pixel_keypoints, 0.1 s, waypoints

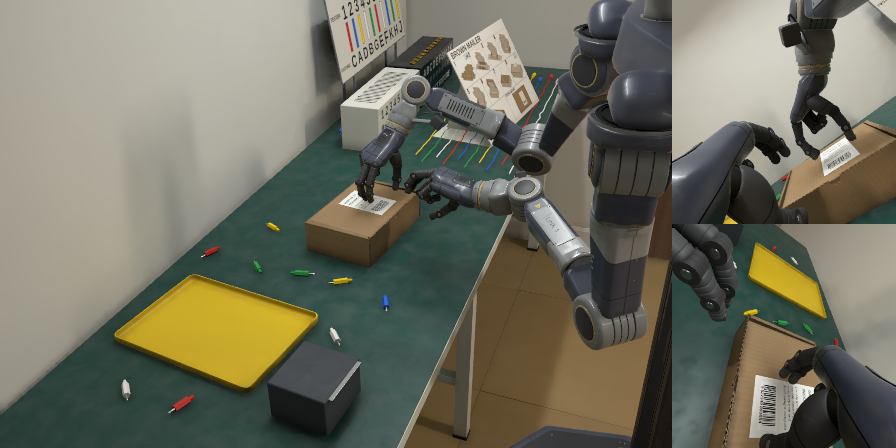R 108 -77 1630, 4 86 50, -80 33 -50, 67, tips 14 8 125, 24 89 125, 6 91 126, -10 40 66, -21 39 60. L 187 -49 1510, -57 45 69, 63 77 2, 59, tips 15 -10 124, 24 -84 126, 6 -84 125, -10 -40 66, -21 -39 59. Base. Camera 858, -5 -87 -50

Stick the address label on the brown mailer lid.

R587339511596409504566413515t501499500i500497500m500497500r500500500l500500500 L625423499599487500574441499t500502500i500499500m500499500r500500500l499500499 B500500501
